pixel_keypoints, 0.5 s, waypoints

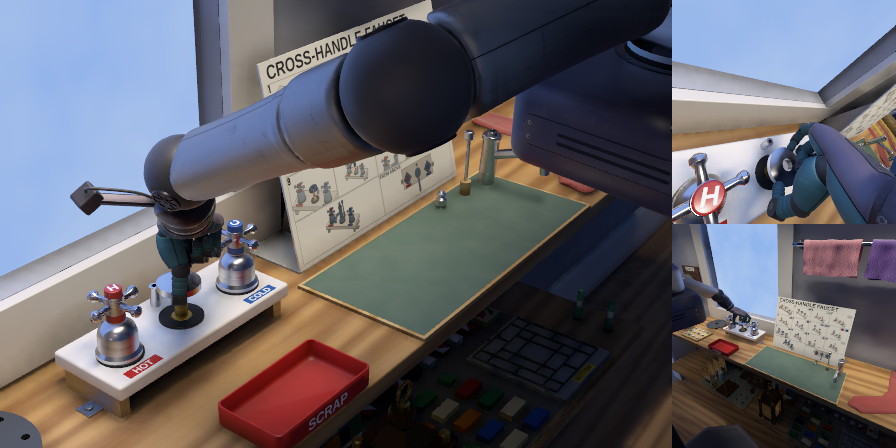R -189 78 1223, -1 88 47, -13 -46 88, 30, tips 16 16 108, 16 77 108, 6 45 63, -10 42 56, -22 42 51. Base. Camera 734, 1 -88 -47

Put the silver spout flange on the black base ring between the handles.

R339475505345617511345595499t500506499i501494498m500500500r500499501l501500500 B500501500
